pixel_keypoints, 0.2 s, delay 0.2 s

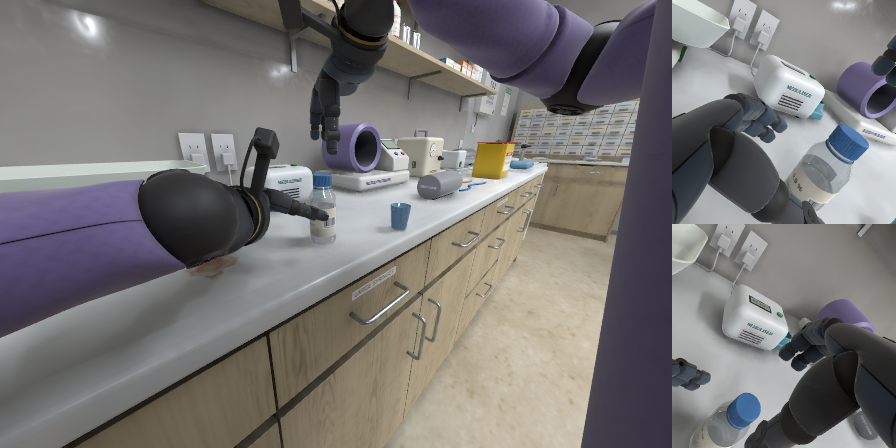R -16 -136 352, -10 85 52, -24 -53 82, 75, tips 17 -5 106, 26 85 107, 7 85 107. L -59 -25 366, 67 11 73, 70 25 -67, 83, tips 17 11 104, 26 -92 107, 7 -92 107. Camera 171, 0 -94 -34

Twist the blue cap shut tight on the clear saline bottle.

R531149298518348404487307372t500499500i500500500m500500500 L317426301443470335409451366t500500500i500501500m500500500
